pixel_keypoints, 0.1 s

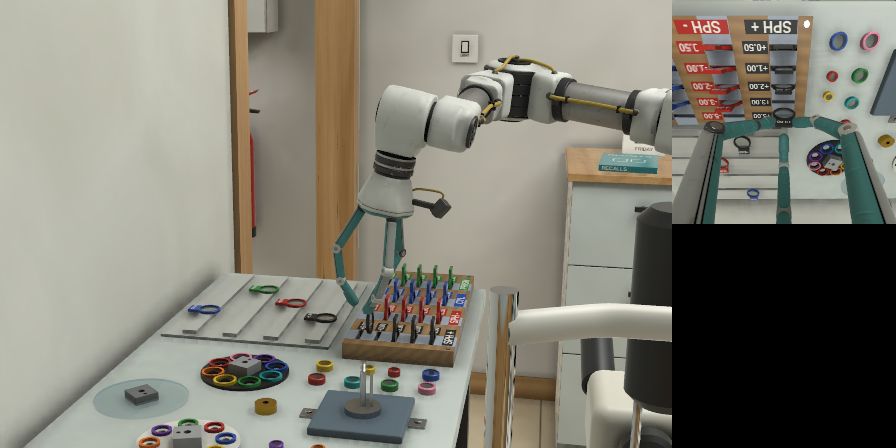R 43 118 1456, -19 94 27, -66 8 -74, 22, tips 0 -19 199, 16 10 199, -12 7 198. Base. Camera 542, 0 -97 -24

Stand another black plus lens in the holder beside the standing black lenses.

R551501498540611495529614502t500504499i496495498m500500499 B500500500
